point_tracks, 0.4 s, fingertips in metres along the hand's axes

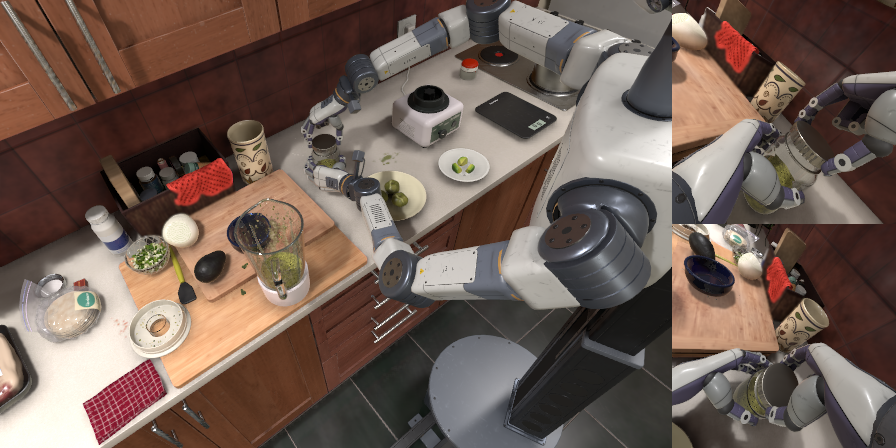R -30 -236 1169, 6 64 77, -100 2 6, 63, tips 16 12 125, 24 90 127, 6 89 125, -10 43 56, -22 42 51. L -28 -190 1211, -3 -57 82, 100 -8 -2, 74, tips 15 -3 125, 20 -92 125, 4 -92 125, -12 -92 121, -27 -89 109. Base. Camera 882, -7 -64 -77
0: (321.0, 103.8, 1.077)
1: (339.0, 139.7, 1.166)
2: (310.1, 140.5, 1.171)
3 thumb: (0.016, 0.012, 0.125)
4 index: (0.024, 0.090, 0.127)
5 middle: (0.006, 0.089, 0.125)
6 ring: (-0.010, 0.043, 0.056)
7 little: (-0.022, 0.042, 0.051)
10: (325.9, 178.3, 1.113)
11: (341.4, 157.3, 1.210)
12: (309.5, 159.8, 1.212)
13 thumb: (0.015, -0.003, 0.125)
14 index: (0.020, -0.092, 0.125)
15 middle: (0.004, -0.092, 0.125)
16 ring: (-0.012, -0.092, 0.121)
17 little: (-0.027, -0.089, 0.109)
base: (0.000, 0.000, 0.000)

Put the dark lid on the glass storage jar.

0: (321.4, 103.8, 1.077)
1: (337.2, 139.8, 1.166)
2: (313.4, 140.7, 1.170)
3 thumb: (0.017, 0.054, 0.112)
4 index: (0.023, 0.076, 0.127)
5 middle: (0.006, 0.060, 0.118)
7 little: (-0.021, 0.041, 0.052)
10: (326.0, 178.4, 1.113)
11: (339.0, 157.5, 1.210)
12: (312.2, 159.7, 1.212)
13 thumb: (0.016, -0.049, 0.116)
14 index: (0.021, -0.066, 0.124)
15 middle: (0.004, -0.078, 0.123)
16 ring: (-0.012, -0.085, 0.121)
